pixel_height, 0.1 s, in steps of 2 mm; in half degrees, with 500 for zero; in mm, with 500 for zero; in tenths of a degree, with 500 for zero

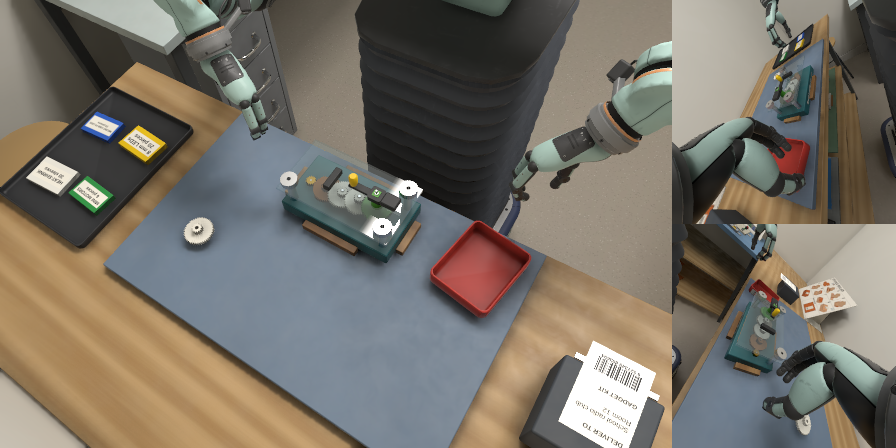R -189 598 537, 0 100 0, 49 0 -87, 31, tips 13 17 104, 18 61 105, 3 61 105. L 222 609 395, 0 100 0, 98 0 18, 33, tips 13 -17 104, 18 -62 106, 3 -62 105. Base. Camera 1558, -8 86 50, 100 10 0

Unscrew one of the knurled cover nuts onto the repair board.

R252120480500500500501t500500500i500500500m500501500 L514192481500496500499t500500500i500500500m500500500 B500500500
